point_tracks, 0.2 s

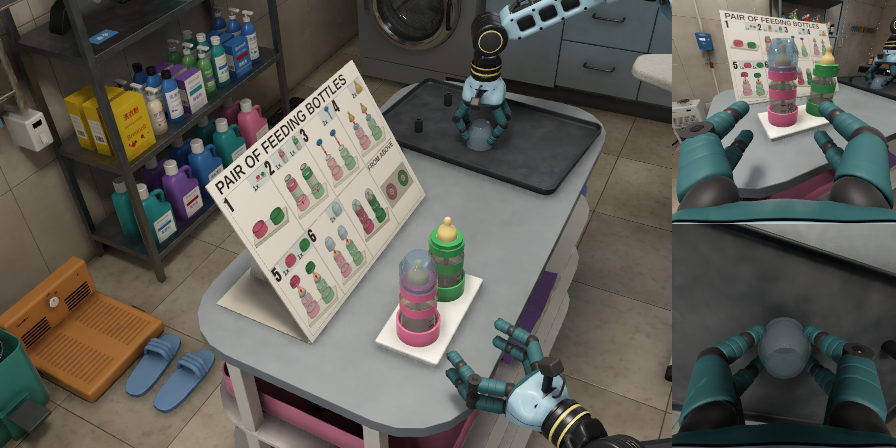R 307 -194 1440, 7 76 64, -93 -19 33, 36, tips 19 -25 130, 19 27 131, -19 27 131, -19 -26 131. L 199 177 942, -59 -49 65, 81 -42 41, 72, tips 19 44 131, 19 -44 131, -19 -44 131, -19 44 131. Base. Camera 832, -7 -76 -64
0: (484.1, 80.4, 1.363)
1: (493.1, 133.3, 1.431)
2: (466.8, 129.4, 1.449)
3: (0.019, -0.025, 0.130)
4: (0.019, 0.027, 0.131)
5: (-0.019, 0.027, 0.131)
6: (-0.019, -0.026, 0.131)
10: (547.0, 407.9, 0.864)
11: (502.0, 334.2, 0.961)
12: (454.3, 367.5, 0.923)
13: (0.019, 0.044, 0.131)
14: (0.019, -0.044, 0.131)
15: (-0.019, -0.044, 0.131)
16: (-0.019, 0.044, 0.131)
base: (0.000, 0.000, 0.000)

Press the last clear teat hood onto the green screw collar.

0: (484.7, 71.0, 1.347)
1: (490.3, 124.4, 1.417)
2: (470.6, 121.5, 1.431)
3: (0.019, -0.005, 0.123)
4: (0.019, -0.005, 0.118)
5: (-0.019, -0.005, 0.117)
6: (-0.019, 0.005, 0.117)
10: (547.2, 408.1, 0.864)
11: (502.2, 334.3, 0.961)
12: (454.5, 367.7, 0.923)
13: (0.019, 0.045, 0.132)
15: (-0.019, -0.045, 0.131)
